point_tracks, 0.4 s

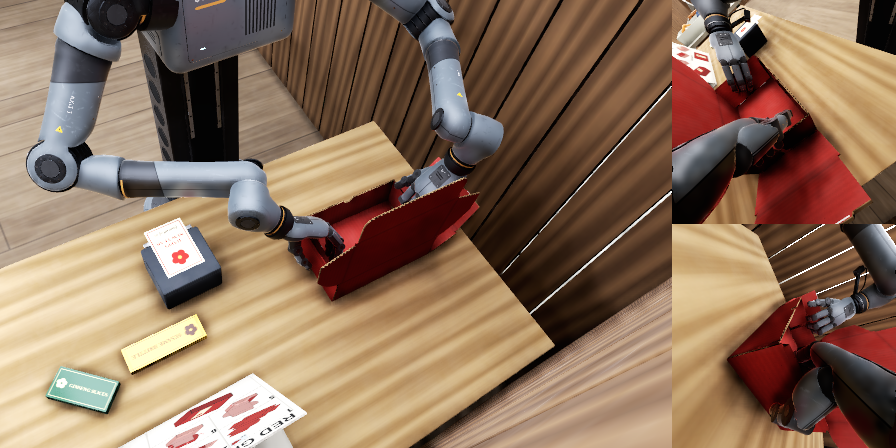R -40 74 1148, 19 80 57, 86 -41 30, 35, tips 17 26 123, 26 78 124, 6 76 124, -15 72 121. L 210 -57 1231, 15 37 92, 85 -52 7, 0, tips 67 -95 79, 27 -81 105, 6 -85 111, -16 -79 106. Base. Camera 1055, 14 -52 -84
0: (303.3, 211.8, 1.079)
1: (304.5, 264.1, 1.139)
2: (327.2, 252.8, 1.156)
3: (0.017, 0.026, 0.123)
4: (0.026, 0.078, 0.124)
5: (0.006, 0.076, 0.124)
6: (-0.015, 0.072, 0.121)
10: (428.5, 173.3, 1.121)
11: (432.0, 195.4, 1.232)
12: (424.5, 200.0, 1.230)
13: (0.067, -0.095, 0.079)
14: (0.027, -0.081, 0.105)
15: (0.006, -0.085, 0.111)
16: (-0.016, -0.079, 0.106)
base: (0.000, 0.000, 0.000)

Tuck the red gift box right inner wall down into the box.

0: (295.7, 215.1, 1.091)
1: (306.8, 267.4, 1.142)
2: (322.3, 259.3, 1.151)
3: (0.017, 0.030, 0.122)
4: (0.025, 0.071, 0.124)
5: (0.006, 0.074, 0.124)
6: (-0.015, 0.070, 0.121)
10: (426.4, 178.6, 1.135)
11: (430.6, 197.6, 1.247)
12: (423.2, 202.2, 1.246)
14: (0.027, -0.083, 0.105)
16: (-0.016, -0.084, 0.108)
